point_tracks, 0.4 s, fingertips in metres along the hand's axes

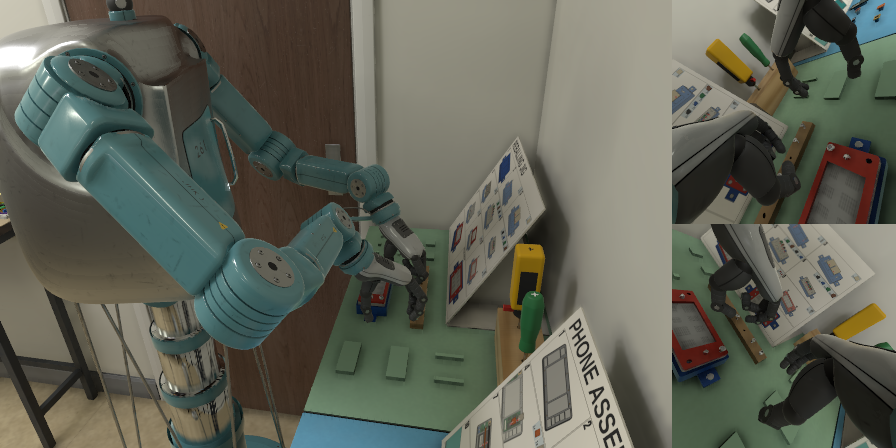R 101 165 895, 6 89 44, 99 -11 8, 64, tips 16 7 124, 21 86 125, 5 86 126. L 145 123 1015, 6 89 44, -73 -26 63, 7, tips 18 -31 107, 18 -63 108, 7 -43 74. Base. Camera 624, -6 -89 -45
0: (388.5, 256.1, 0.842)
1: (367.0, 315.0, 0.892)
2: (411.6, 309.3, 0.899)
3 thumb: (0.016, 0.007, 0.124)
4 index: (0.021, 0.086, 0.125)
5 middle: (0.005, 0.086, 0.126)
10: (404.5, 230.7, 0.962)
11: (399.3, 279.3, 1.023)
12: (409.6, 283.6, 1.007)
13 thumb: (0.018, -0.031, 0.107)
14 index: (0.018, -0.063, 0.108)
15 middle: (0.007, -0.043, 0.074)
base: (0.000, 0.000, 0.000)

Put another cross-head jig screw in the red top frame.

0: (388.5, 256.1, 0.842)
1: (367.0, 314.9, 0.892)
2: (411.6, 309.3, 0.899)
5 middle: (0.005, 0.087, 0.126)
10: (420.6, 230.5, 0.987)
11: (414.4, 278.0, 1.049)
12: (424.9, 282.2, 1.032)
15 middle: (0.007, -0.043, 0.075)
